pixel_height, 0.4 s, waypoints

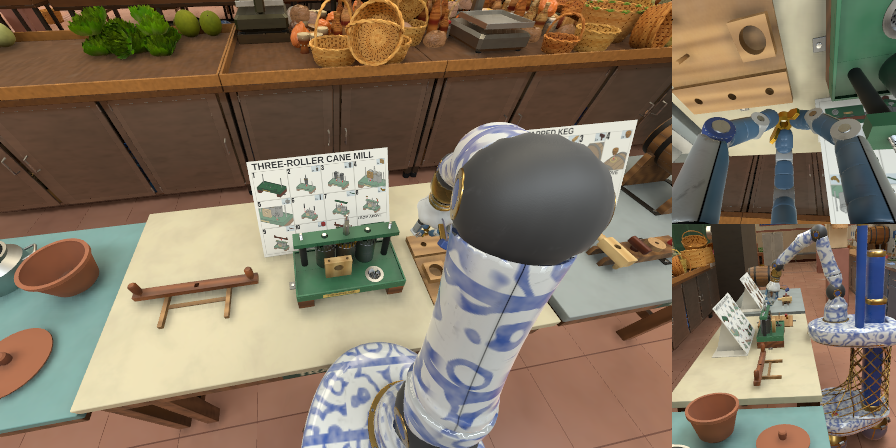R 243 549 474, 7 96 26, -85 -8 52, 11, tips 0 -15 146, 12 8 146, -10 6 146. Base. Head -5 48. Camera 722, 0 74 67, 100 0 0

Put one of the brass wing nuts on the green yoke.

R399212231474468502489t500508496i490493494m508496496 B500500500
